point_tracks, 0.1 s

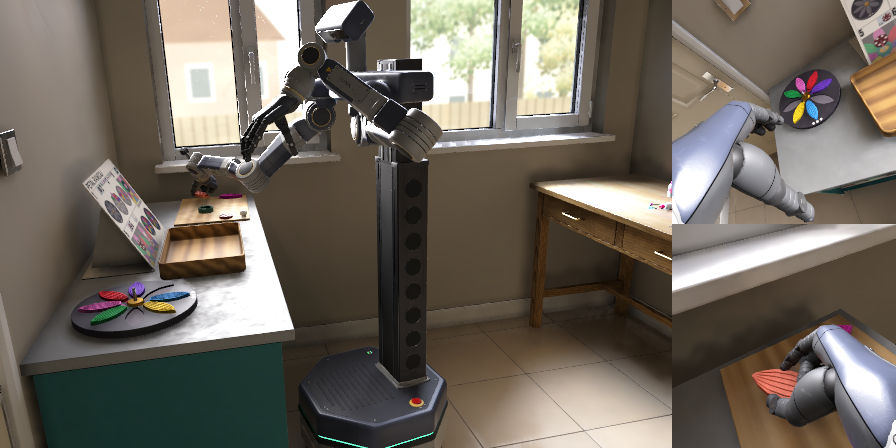R -563 -131 2250, -51 64 58, 57 -25 78, 18, tips 15 23 124, 15 70 125, 7 44 67, -10 40 60, -21 40 54. L -155 -168 1308, 4 96 28, 93 -14 35, 96, tips 15 12 123, 21 -106 124, 4 -106 125, -13 -107 122, -28 -104 102. Base. Camera 547, -4 -96 -28
0: (208.3, 170.7, 2.180)
1: (193.7, 191.9, 2.235)
2: (200.9, 190.0, 2.265)
3: (0.015, 0.023, 0.124)
4: (0.015, 0.070, 0.125)
5: (0.007, 0.044, 0.067)
6: (-0.010, 0.040, 0.060)
7: (-0.021, 0.040, 0.054)
10: (266.0, 100.8, 1.274)
11: (292.9, 150.1, 1.328)
12: (245.7, 154.7, 1.288)
13: (0.015, 0.012, 0.123)
14: (0.021, -0.106, 0.124)
15: (0.004, -0.106, 0.125)
16: (-0.013, -0.107, 0.122)
17: (-0.028, -0.104, 0.102)
base: (0.000, 0.000, 0.000)

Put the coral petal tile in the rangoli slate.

0: (207.2, 171.0, 2.122)
1: (194.6, 192.2, 2.187)
2: (199.4, 191.0, 2.204)
3: (0.016, 0.037, 0.121)
4: (0.017, 0.056, 0.121)
5: (0.007, 0.044, 0.064)
6: (-0.010, 0.041, 0.057)
7: (-0.021, 0.041, 0.052)
10: (266.1, 100.9, 1.273)
11: (293.0, 150.2, 1.328)
12: (245.7, 154.8, 1.287)
